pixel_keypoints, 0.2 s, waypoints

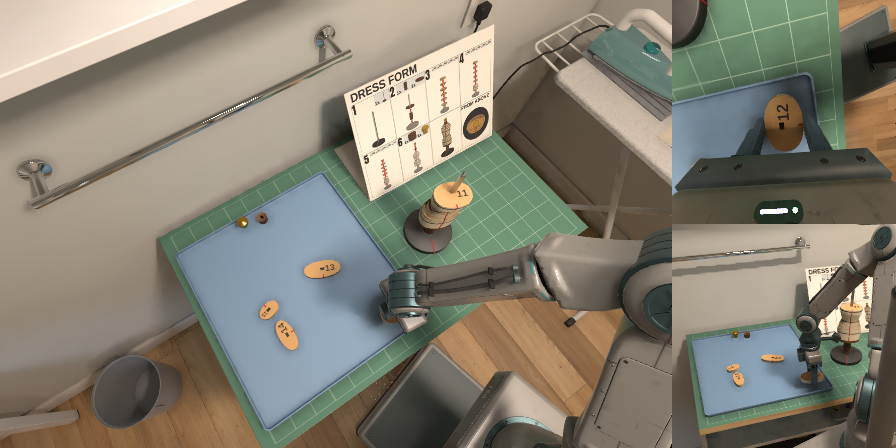R 142 193 841, 7 34 94, 44 83 -34, 51. Camera 893, 1 -38 -92

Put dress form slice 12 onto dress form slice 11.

R582579394567578408582616410
